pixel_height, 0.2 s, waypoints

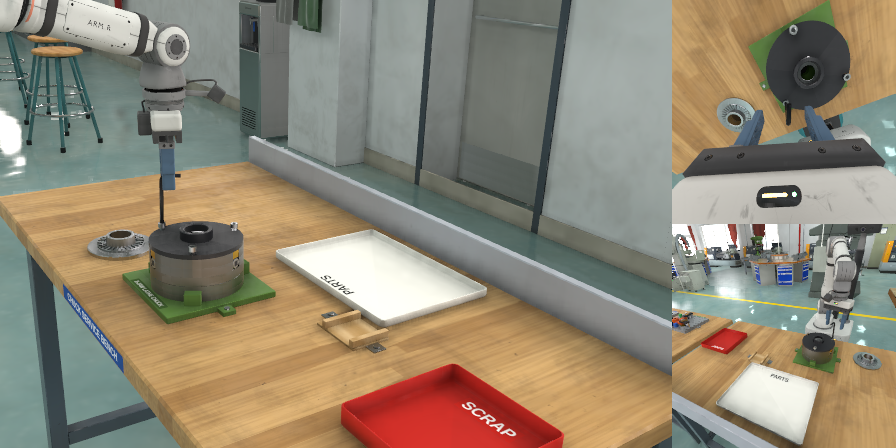R -274 389 1250, 0 100 0, 25 0 -97, 59. Camera 580, 1 35 94, 100 -4 0

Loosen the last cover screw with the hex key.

R165177189500499500464
